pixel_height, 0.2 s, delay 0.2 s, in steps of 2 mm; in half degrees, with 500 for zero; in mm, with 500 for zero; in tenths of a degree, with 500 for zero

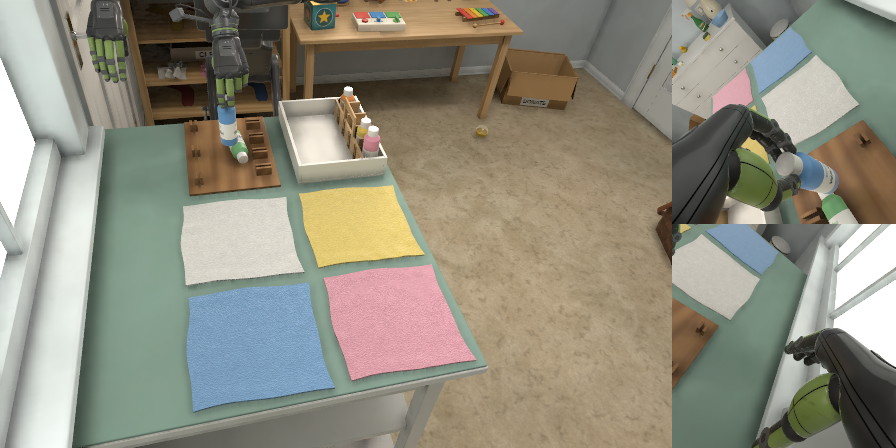R -456 620 1127, 0 100 0, 18 0 -98, 96, tips 15 -12 123, 21 106 124, 4 106 125, -13 107 122, -28 104 102. L -214 672 1087, 0 100 -1, -24 1 97, 19, tips 15 -29 124, 24 -63 126, 6 -63 124, -10 -43 56, -22 -42 50. Base. Camera 1682, 5 70 71, 100 -7 0

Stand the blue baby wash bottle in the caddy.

R122063531t500500500 L243082521500500500485t502480494i498513496m500508497r500500500l501501501 B500500500
